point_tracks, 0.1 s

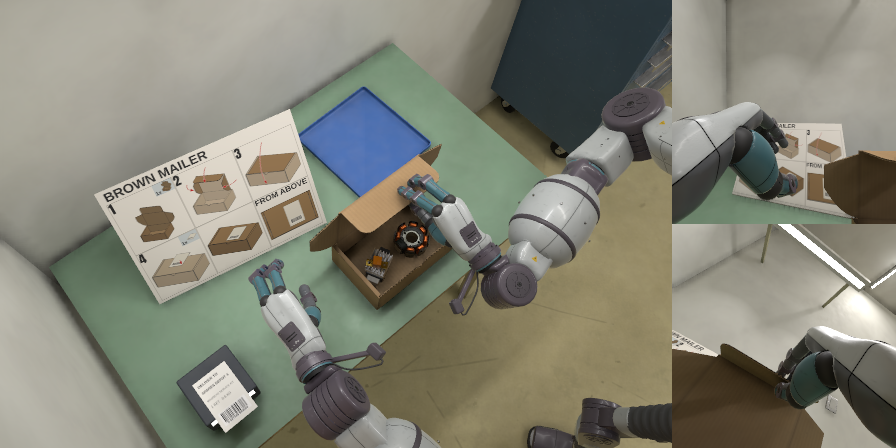R 149 -54 1151, -60 -50 63, -22 -65 -73, 6, tips 24 48 153, 33 74 157, 7 75 156. L -85 105 1078, -8 -43 90, 72 60 35, 50, tips 22 -23 153, 30 -93 155, 6 -93 154. Base. Camera 1245, -1 -45 -90
0: (455.3, 225.8, 1.076)
1: (411.6, 199.8, 1.161)
2: (409.9, 190.7, 1.142)
3: (0.024, 0.048, 0.153)
4: (0.033, 0.074, 0.157)
5: (0.007, 0.075, 0.156)
10: (289.4, 318.2, 0.971)
11: (303.0, 291.0, 1.091)
12: (274.7, 269.4, 1.066)
13: (0.022, -0.023, 0.153)
14: (0.030, -0.093, 0.155)
15: (0.006, -0.093, 0.154)
base: (0.000, 0.000, 0.000)

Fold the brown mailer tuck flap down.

0: (464.8, 224.3, 1.044)
1: (420.5, 202.8, 1.137)
2: (417.3, 189.0, 1.112)
3: (0.023, 0.041, 0.153)
4: (0.033, 0.082, 0.156)
5: (0.007, 0.081, 0.155)
10: (289.3, 318.7, 0.972)
11: (303.1, 291.5, 1.092)
12: (274.6, 269.9, 1.067)
13: (0.022, -0.022, 0.153)
